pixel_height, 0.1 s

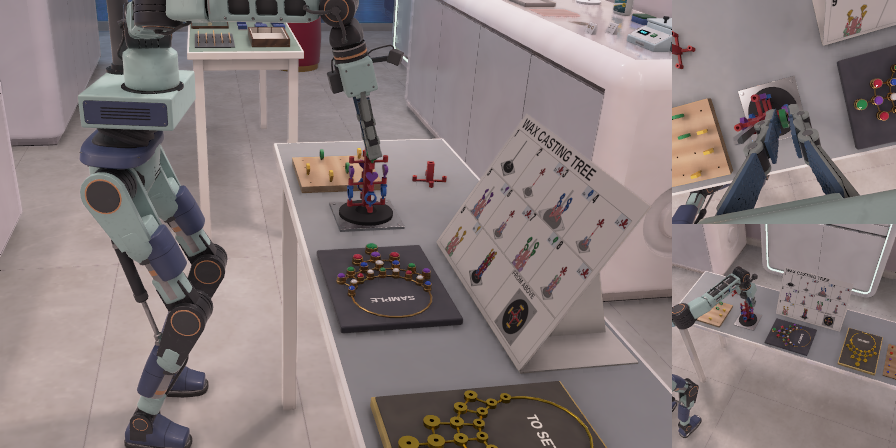R 86 489 1379, 27 96 4, 17 -1 -99, 15. Base. Camera 658, 1 43 90, 100 -3 0

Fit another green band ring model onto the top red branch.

R371143174 B500500500
